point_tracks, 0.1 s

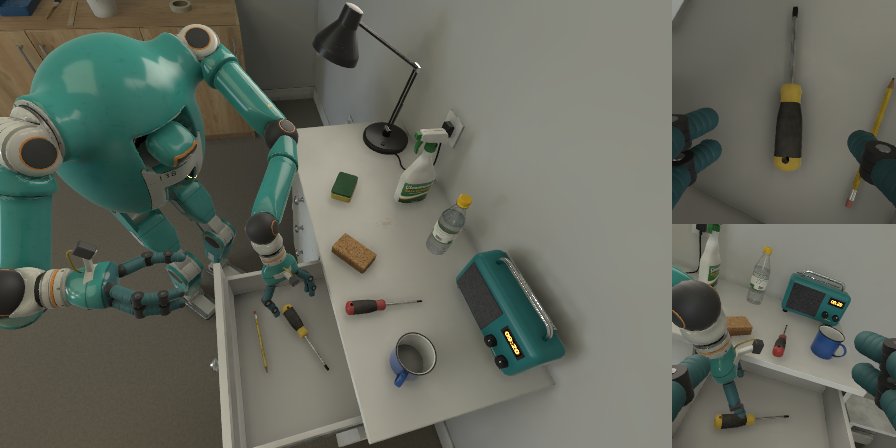R -279 92 565, 93 -4 37, 34 51 -79, 95, tips 0 -58 146, 12 54 147, -12 54 147. L -113 200 852, 22 81 55, -79 48 -39, 84, tips 0 51 145, 12 -50 146, -12 -50 146. Camera 1625, 9 -59 -81
0: (90.8, 284.2, 0.521)
1: (175.8, 256.8, 0.611)
2: (172.5, 299.2, 0.520)
3: (0.000, -0.058, 0.146)
4: (0.012, 0.054, 0.147)
5: (-0.012, 0.054, 0.147)
10: (277.3, 265.5, 0.787)
11: (274.7, 311.1, 0.832)
12: (308.1, 288.3, 0.873)
13: (0.000, 0.051, 0.145)
14: (0.012, -0.050, 0.146)
15: (-0.012, -0.050, 0.146)

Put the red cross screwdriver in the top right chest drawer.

0: (125.2, 279.6, 0.537)
1: (202.9, 261.4, 0.627)
2: (204.1, 298.4, 0.551)
3: (0.000, -0.051, 0.146)
4: (0.012, 0.043, 0.147)
5: (-0.012, 0.043, 0.147)
10: (277.1, 250.8, 0.761)
11: (274.7, 298.6, 0.806)
12: (308.9, 274.9, 0.849)
13: (0.000, 0.052, 0.145)
14: (0.012, -0.051, 0.146)
15: (-0.012, -0.051, 0.146)
